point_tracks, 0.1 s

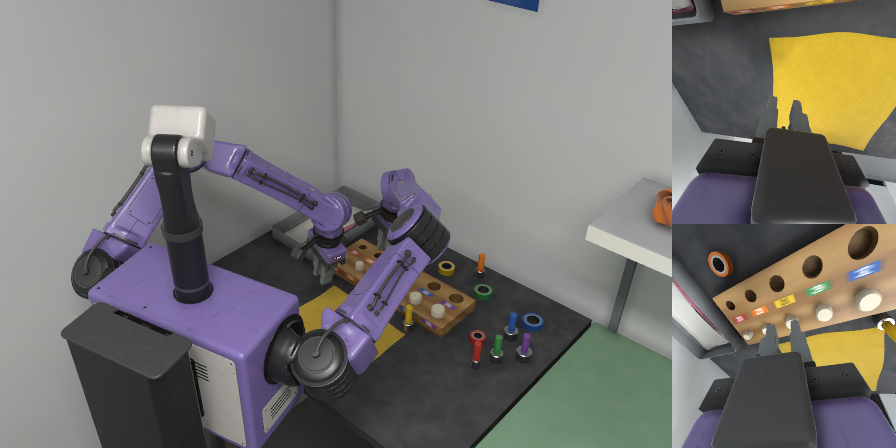R 124 62 1732, -9 70 71, 52 64 -56, 20. L -31 119 1655, -10 70 71, 52 64 -56, 20. Base. Camera 1159, -2 -82 -57
0: (392.3, 213.7, 1.647)
1: (380.6, 242.7, 1.744)
2: (389.7, 253.4, 1.721)
10: (326.4, 238.6, 1.570)
11: (326.3, 279.1, 1.643)
12: (317.6, 267.5, 1.666)
base: (0.000, 0.000, 0.000)

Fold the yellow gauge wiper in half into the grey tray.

0: (392.4, 213.6, 1.650)
1: (380.7, 242.8, 1.747)
2: (389.8, 253.4, 1.724)
10: (326.8, 238.4, 1.572)
11: (326.6, 279.0, 1.646)
12: (317.9, 267.4, 1.668)
base: (-0.032, 0.001, -0.034)
